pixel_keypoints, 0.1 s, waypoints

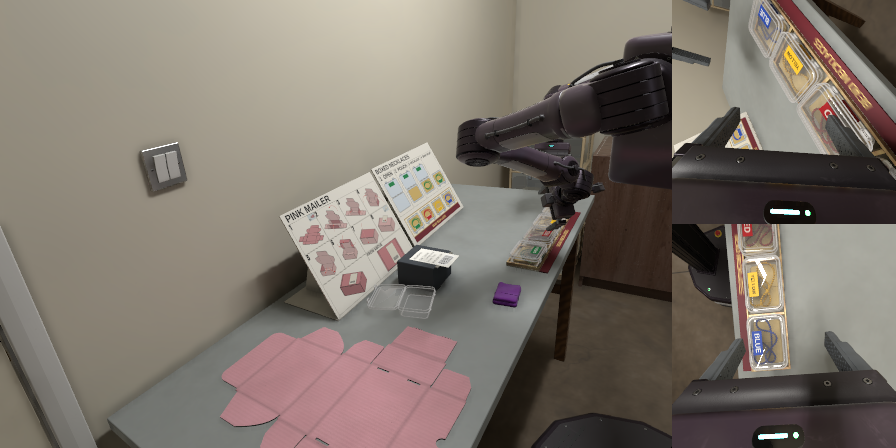R 746 -164 1464, -16 99 2, -79 -14 60, 102. L 654 -44 1287, 10 29 95, 6 95 -29, 110. Base. Camera 605, -11 -93 -36

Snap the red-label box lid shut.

R714379500729431498688427502 L724465504713514504704455504 B500499500
